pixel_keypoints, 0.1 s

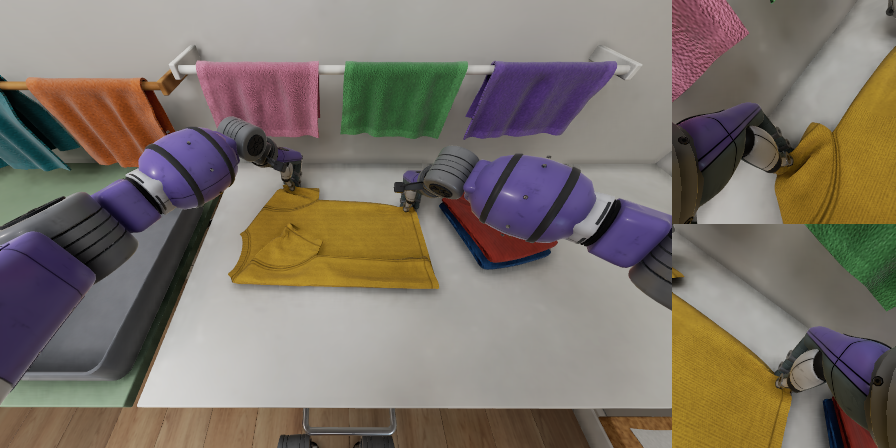R 182 -47 633, 0 62 78, 1 -78 62, 0, tips 14 43 125, 21 54 127, 2 50 125, -12 47 122. L -117 -108 674, 0 62 79, -48 69 -54, 0, tips 15 -40 124, 22 -52 126, 5 -51 126, -13 -47 122. Base. Head 0 52. Camera 1288, 0 -62 -78

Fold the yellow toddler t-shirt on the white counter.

R582414490570475492569466492t506541477i497473487m503490494 L449381476454442478458436479t505461477i496526487m500514492r500500500 B500500500 E500500
